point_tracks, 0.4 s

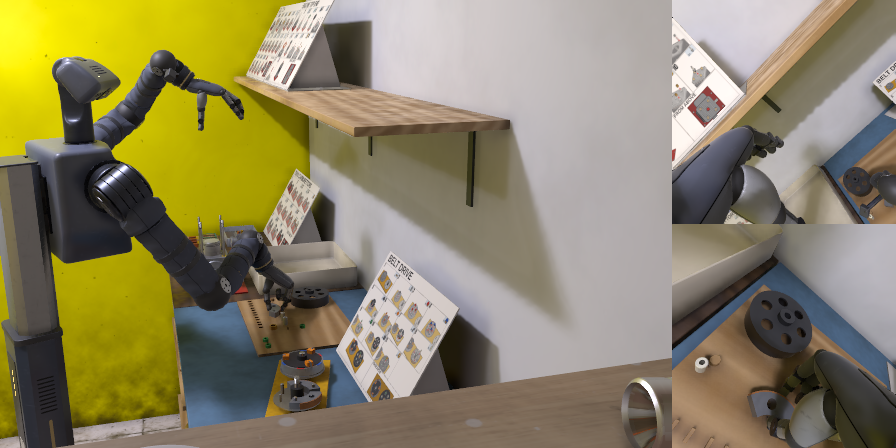R -176 246 2132, -14 97 21, 96 8 28, 13, tips 15 26 125, 16 64 126, 7 43 71, -10 40 63, -21 40 56. L -329 -294 2046, 25 91 34, -96 28 -5, 96, tips 15 12 123, 21 -106 124, 4 -106 125, -13 -107 122, -28 -104 102. Camera 1609, -1 -97 -26
0: (280.8, 267.0, 2.107)
1: (270.4, 305.2, 2.128)
2: (281.2, 305.7, 2.137)
3: (0.015, 0.026, 0.125)
4: (0.016, 0.064, 0.126)
5: (0.007, 0.043, 0.071)
6: (-0.010, 0.040, 0.063)
7: (-0.021, 0.040, 0.056)
10: (206.9, 79.1, 2.005)
11: (200.1, 125.6, 2.043)
12: (239.4, 114.5, 2.049)
13: (0.015, 0.012, 0.123)
14: (0.021, -0.106, 0.124)
15: (0.004, -0.106, 0.125)
16: (-0.013, -0.107, 0.122)
17: (-0.028, -0.104, 0.102)

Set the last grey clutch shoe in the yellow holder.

0: (280.8, 264.9, 2.105)
1: (272.5, 303.3, 2.128)
2: (279.1, 303.6, 2.133)
3: (0.016, 0.039, 0.122)
4: (0.017, 0.052, 0.123)
5: (0.007, 0.043, 0.067)
6: (-0.010, 0.040, 0.059)
7: (-0.021, 0.040, 0.053)
10: (206.9, 79.1, 2.004)
11: (200.1, 125.6, 2.042)
12: (239.4, 114.6, 2.049)
